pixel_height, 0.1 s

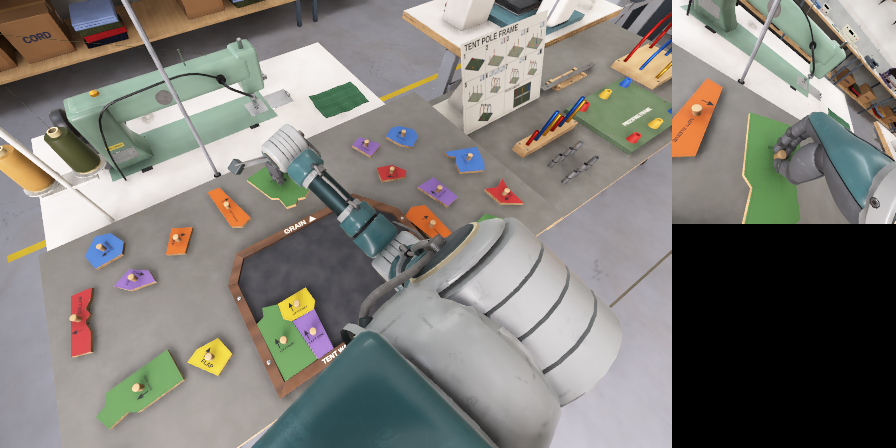R -155 616 509, 0 100 0, -41 0 91, 4, tips 15 34 124, 24 54 126, 6 53 124, -10 42 56, -22 42 51. Base. Head -44 59. Camera 696, 0 86 51, 100 0 0

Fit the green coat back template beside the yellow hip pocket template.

R283186084500463500496t502509497i498493497m500497498r499500499l501499501 B500500500
